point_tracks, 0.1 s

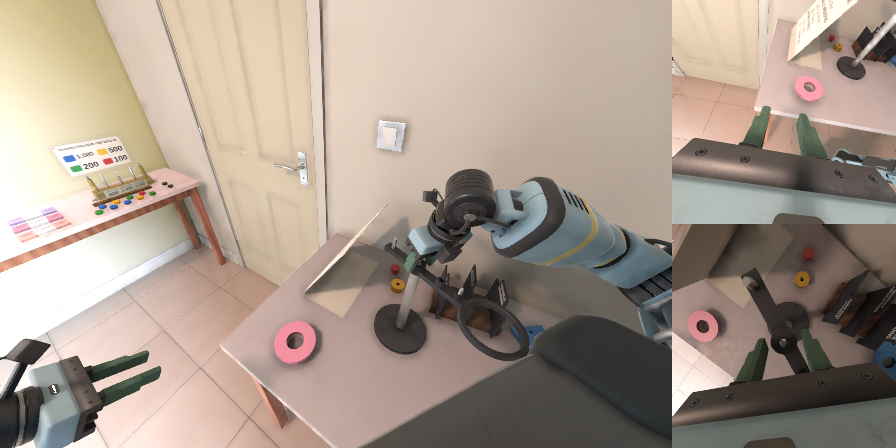R 193 90 518, -9 63 77, 94 -20 27, 47. L -338 253 397, 45 8 89, 83 32 -45, 38. Base. Head -21 35. Camera 653, 0 -82 -58
0: (442.4, 230.5, 0.425)
1: (406.4, 265.7, 0.508)
2: (430.7, 258.4, 0.527)
10: (32.6, 410.7, 0.291)
11: (151.8, 376.2, 0.384)
12: (137.4, 356.2, 0.410)
base: (0.000, 0.000, 0.000)
head: (-0.370, 0.613)

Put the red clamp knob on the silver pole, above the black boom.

0: (445.2, 224.2, 0.414)
1: (407.9, 261.2, 0.498)
2: (432.7, 253.9, 0.516)
10: (32.0, 410.8, 0.290)
11: (151.6, 376.1, 0.384)
12: (137.1, 356.2, 0.410)
